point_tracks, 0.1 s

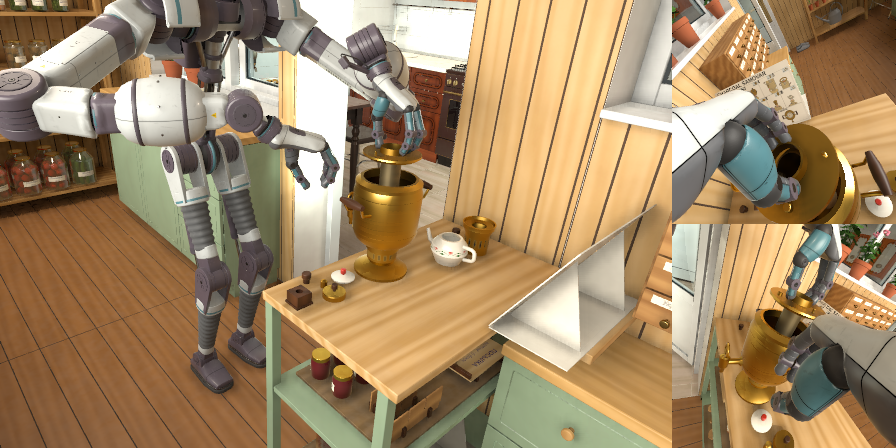R -53 -108 1232, 18 80 58, 98 -21 -1, 25, tips 22 35 154, 33 81 155, 9 81 155. L 141 -197 1240, -8 92 38, -83 -28 49, 53, tips 21 -21 153, 34 -94 154, 9 -95 154. Base. Camera 708, 5 -90 -43
0: (303.1, 135.9, 1.162)
1: (304.4, 181.4, 1.232)
2: (322.4, 177.5, 1.232)
3: (0.022, 0.035, 0.154)
4: (0.033, 0.081, 0.155)
5: (0.009, 0.081, 0.155)
10: (398.0, 94.5, 1.194)
11: (379.0, 140.8, 1.258)
12: (404.9, 146.6, 1.222)
13: (0.021, -0.021, 0.153)
14: (0.034, -0.094, 0.154)
15: (0.009, -0.095, 0.154)
base: (0.000, 0.000, 0.000)

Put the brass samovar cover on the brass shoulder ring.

0: (303.1, 136.0, 1.162)
1: (304.5, 181.4, 1.232)
2: (322.4, 177.6, 1.232)
4: (0.033, 0.082, 0.154)
10: (397.8, 97.0, 1.196)
11: (381.4, 143.7, 1.256)
12: (401.9, 148.4, 1.228)
13: (0.023, -0.057, 0.144)
14: (0.032, -0.075, 0.150)
15: (0.009, -0.078, 0.150)
